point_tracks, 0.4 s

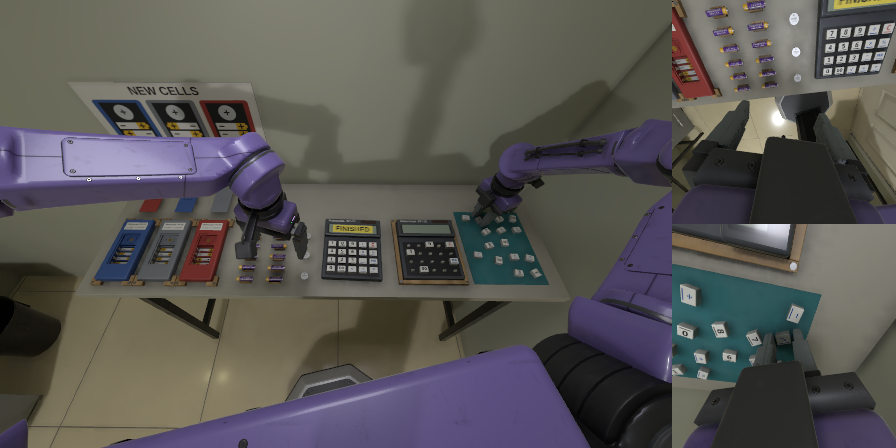R 422 -20 774, 0 56 83, -36 -77 53, 27. L -117 40 539, 0 56 83, 95 26 -18, 94. Base. Camera 649, 0 -56 -83
0: (501.7, 188.3, 0.675)
1: (485.7, 222.3, 0.762)
2: (475.3, 210.1, 0.786)
10: (263.8, 206.1, 0.439)
11: (303.3, 250.5, 0.528)
12: (251.8, 235.3, 0.549)
base: (0.000, 0.000, 0.000)

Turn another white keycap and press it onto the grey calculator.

0: (501.6, 188.6, 0.676)
1: (482.5, 218.9, 0.770)
2: (478.1, 213.7, 0.780)
10: (263.8, 206.2, 0.439)
11: (303.3, 250.6, 0.528)
12: (251.8, 235.3, 0.549)
